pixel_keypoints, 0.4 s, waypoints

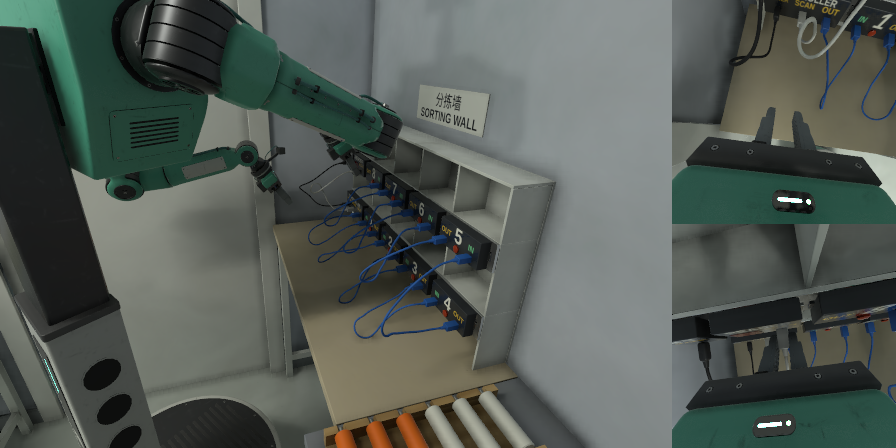R 64 -177 1210, 49 72 48, 28 40 -87, 15. L -168 -85 1256, 56 67 49, 29 40 -87, 26. Base. Camera 605, 1 -91 -42

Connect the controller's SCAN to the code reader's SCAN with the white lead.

R500376499516419494519422505 L430424501453465501450459501 B501500500
